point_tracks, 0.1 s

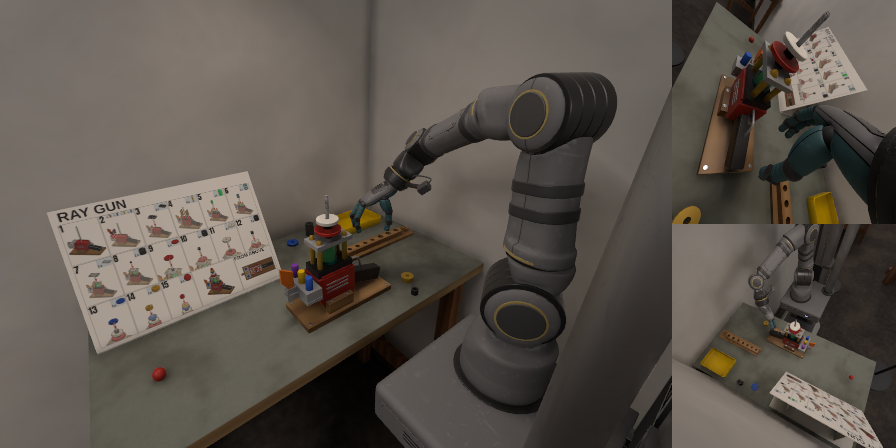R 89 7 759, 2 88 47, -100 2 1, 54, tips 13 6 105, 20 73 106, 5 72 105. Base. Camera 507, -3 -89 -45
0: (373.2, 179.1, 0.703)
1: (386.9, 225.7, 0.759)
2: (356.2, 226.4, 0.760)
3: (0.013, 0.006, 0.105)
4: (0.020, 0.073, 0.106)
5: (0.005, 0.072, 0.105)
base: (0.000, 0.000, 0.000)

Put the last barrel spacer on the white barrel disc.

0: (400.2, 203.6, 0.691)
1: (409.9, 246.6, 0.757)
2: (382.4, 252.9, 0.735)
